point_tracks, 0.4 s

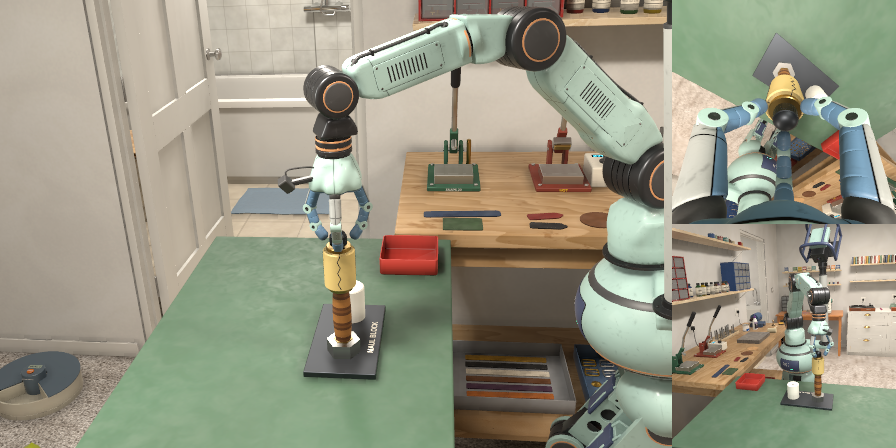R 4 20 1247, 5 91 42, 4 -42 91, 44, tips 0 -30 147, 26 15 146, -26 15 147. Base. Camera 765, -5 -91 -41
0: (333.9, 169.0, 1.197)
1: (336.7, 242.8, 1.218)
2: (338.1, 226.6, 1.276)
3: (0.000, -0.030, 0.147)
4: (0.026, 0.015, 0.146)
5: (-0.026, 0.015, 0.147)
base: (0.000, 0.000, 0.000)

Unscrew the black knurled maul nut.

0: (333.8, 168.8, 1.198)
1: (322.3, 240.1, 1.230)
2: (351.8, 229.1, 1.265)
